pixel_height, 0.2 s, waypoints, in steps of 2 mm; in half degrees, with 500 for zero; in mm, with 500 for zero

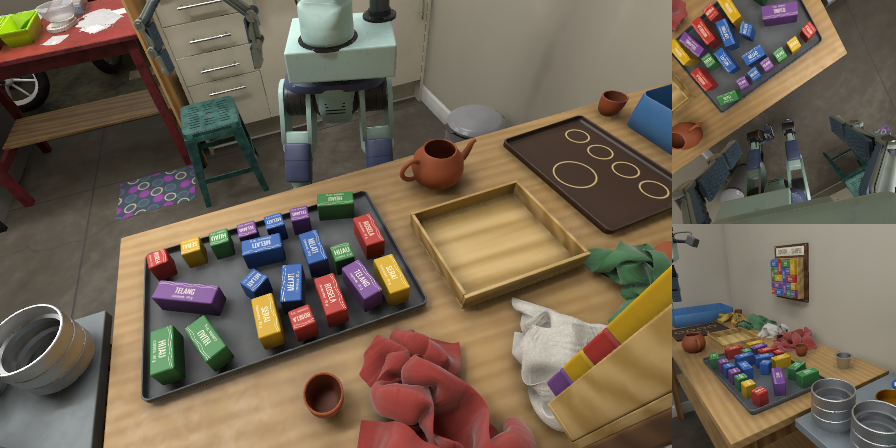R -222 271 586, 0 100 0, -100 0 2, 138. Camera 1352, -6 75 65, 100 8 0

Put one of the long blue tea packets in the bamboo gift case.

R213068540500500500460
